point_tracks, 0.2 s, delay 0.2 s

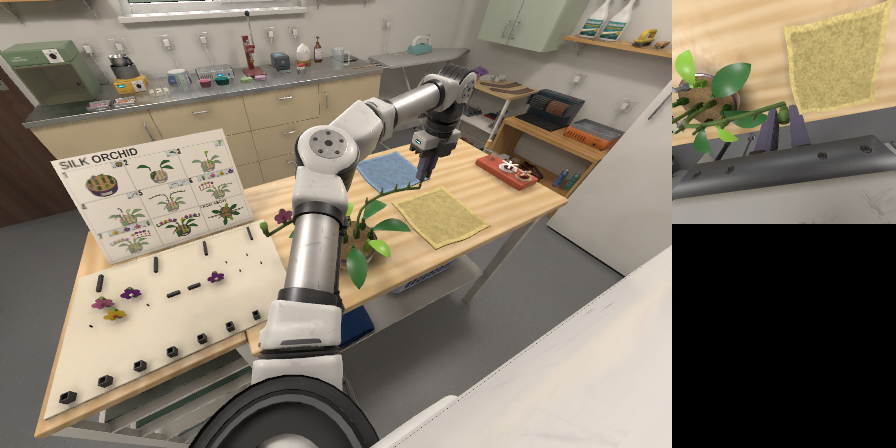R 241 -137 680, -3 69 72, 89 -30 33, 16. Base. Camera 605, 0 -70 -72
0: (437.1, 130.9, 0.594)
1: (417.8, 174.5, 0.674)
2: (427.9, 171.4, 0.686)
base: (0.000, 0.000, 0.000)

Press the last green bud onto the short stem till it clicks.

0: (436.0, 134.9, 0.600)
1: (419.2, 176.8, 0.684)
2: (424.8, 175.1, 0.690)
